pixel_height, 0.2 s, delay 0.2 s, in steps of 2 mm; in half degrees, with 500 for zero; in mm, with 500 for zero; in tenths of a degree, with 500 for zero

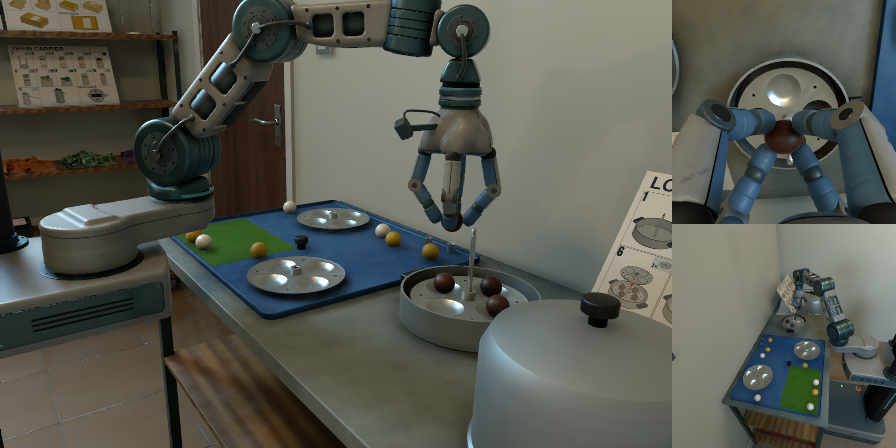R 178 227 804, 0 100 0, 30 0 95, 29, tips 0 -24 157, 23 0 157, 0 23 157, -24 0 157. Base. Camera 1243, 0 29 96, 100 -1 0

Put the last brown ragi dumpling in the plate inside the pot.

R448255473499500500485t500505499i493500497m500495497r507500497 B500500500
